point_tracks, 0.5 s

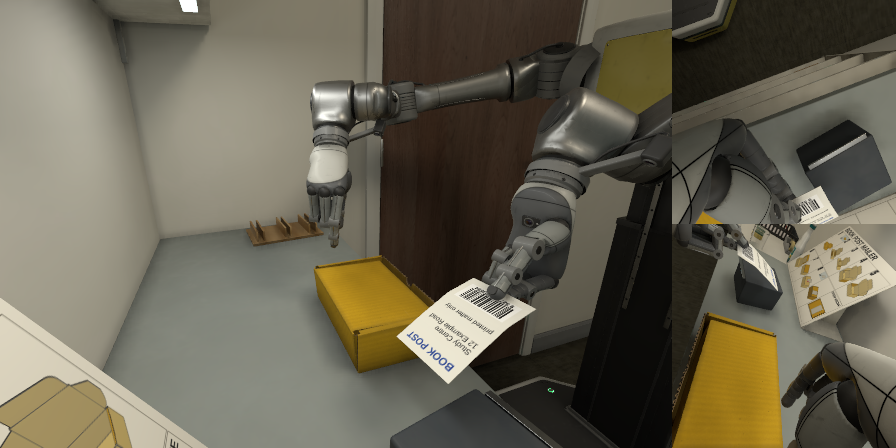R 2 11 605, 4 91 42, -17 42 -89, 34, tips 13 17 134, 16 86 136, 6 48 80, -11 43 71. L 171 74 353, -78 45 -44, -25 -86 -45, 0, tips 17 -42 135, 18 -53 135, 7 -48 68, -11 -46 61. Base. Camera 343, -2 -95 -32
0: (333.2, 163.3, 0.555)
1: (338.8, 222.9, 0.629)
2: (333.7, 235.9, 0.581)
3: (0.013, 0.017, 0.134)
4: (0.016, 0.086, 0.136)
5: (0.006, 0.048, 0.080)
6: (-0.011, 0.043, 0.071)
10: (555.1, 239.7, 0.406)
11: (498.4, 286.9, 0.349)
12: (498.9, 301.5, 0.358)
13: (0.017, -0.042, 0.135)
14: (0.018, -0.053, 0.135)
15: (0.007, -0.048, 0.068)
16: (-0.011, -0.046, 0.061)
base: (0.000, 0.000, 0.000)

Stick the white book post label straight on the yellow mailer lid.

0: (333.3, 163.1, 0.556)
1: (338.9, 222.7, 0.630)
2: (333.8, 235.7, 0.581)
4: (0.016, 0.085, 0.136)
10: (490.3, 217.5, 0.497)
11: (432.1, 250.8, 0.447)
12: (434.1, 263.0, 0.456)
13: (0.018, -0.054, 0.131)
14: (0.019, -0.045, 0.132)
15: (0.007, -0.049, 0.067)
16: (-0.011, -0.046, 0.060)
